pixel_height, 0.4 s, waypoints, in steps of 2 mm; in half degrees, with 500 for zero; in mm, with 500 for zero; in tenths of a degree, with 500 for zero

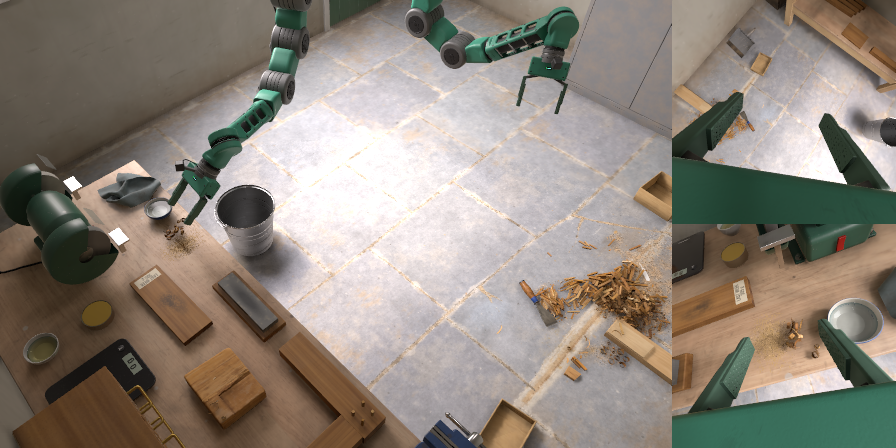R -467 1178 1025, -59 65 -48, -63 0 78, 86. L 610 1065 1347, -19 82 -53, -91 5 41, 104. Base. Camera 2147, -1 77 64, 100 1 0

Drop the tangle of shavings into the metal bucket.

R179211485500500500500 L537105541500500500500 B497513481
